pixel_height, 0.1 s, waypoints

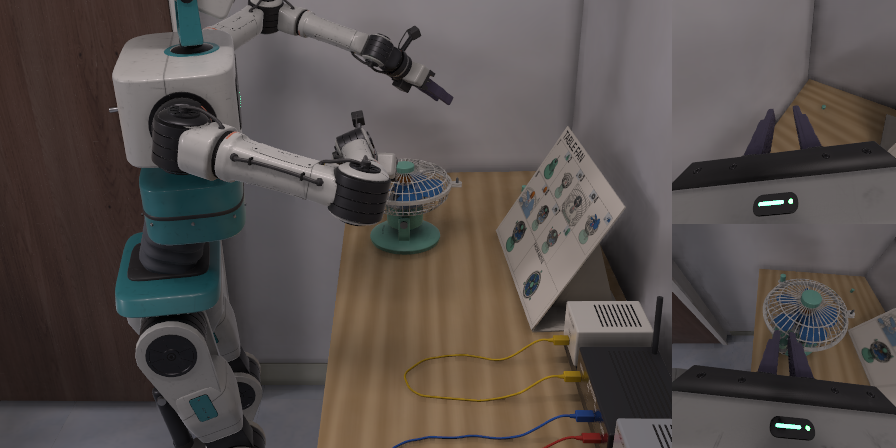R 49 731 1609, 16 66 74, 98 0 -21, 15. L 240 659 1983, 64 62 45, 58 0 -82, 34. Base. Camera 917, -2 45 89, 100 5 0

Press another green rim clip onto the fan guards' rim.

R374191173500502500491 L441096258500499500500 B500500500
